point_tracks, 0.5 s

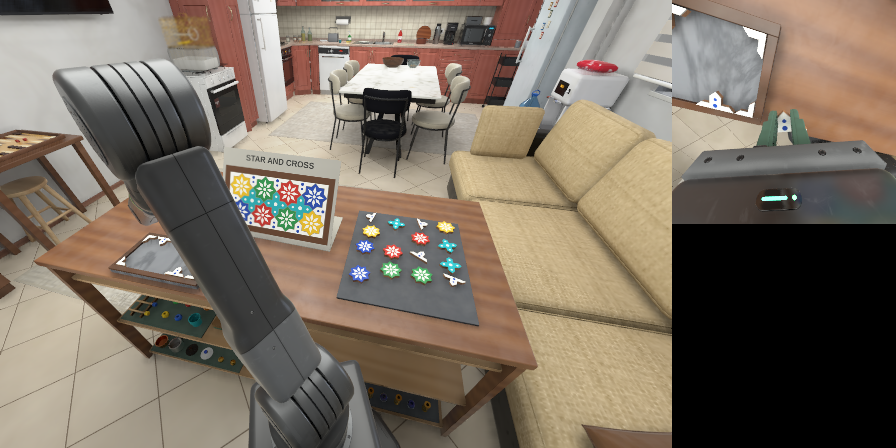R -360 104 739, 0 77 64, 99 -9 11, 18. Base. Camera 633, 0 -77 -64
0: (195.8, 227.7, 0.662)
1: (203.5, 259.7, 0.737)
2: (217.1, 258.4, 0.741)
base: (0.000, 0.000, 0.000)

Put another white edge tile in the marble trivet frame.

0: (154.1, 227.0, 0.679)
1: (167.9, 257.5, 0.757)
2: (177.2, 258.0, 0.756)
